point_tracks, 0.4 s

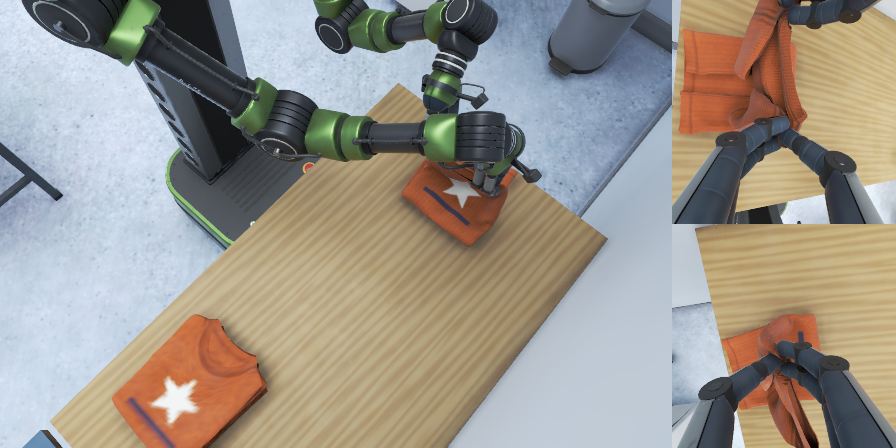R 302 -76 1033, 14 46 88, -71 66 -24, 0, tips 0 -10 144, 12 1 147, -12 2 145. L 201 -163 1065, 3 73 68, -63 55 -55, 0, tips 0 3 145, 12 -3 147, -12 -8 146. Base. Camera 1102, 1 -35 -94
0: (499.5, 147.5, 0.928)
1: (494.5, 180.6, 1.036)
2: (487.9, 187.3, 1.031)
3: (0.000, -0.010, 0.144)
4: (0.012, 0.001, 0.147)
5: (-0.012, 0.002, 0.145)
10: (442.1, 86.5, 0.983)
11: (433.1, 143.3, 1.059)
12: (438.4, 138.7, 1.070)
13: (0.000, 0.003, 0.145)
14: (0.012, -0.003, 0.147)
15: (-0.012, -0.008, 0.146)
base: (0.000, 0.000, 0.000)

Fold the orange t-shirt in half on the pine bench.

0: (493.4, 159.7, 0.879)
1: (486.2, 191.5, 0.989)
2: (479.8, 198.9, 0.984)
3: (0.000, 0.019, 0.125)
4: (0.012, -0.025, 0.130)
5: (-0.012, -0.021, 0.131)
10: (426.0, 94.2, 0.936)
11: (421.4, 152.5, 1.014)
12: (427.6, 147.3, 1.023)
13: (0.000, -0.029, 0.122)
14: (0.012, 0.024, 0.130)
15: (-0.012, 0.016, 0.133)
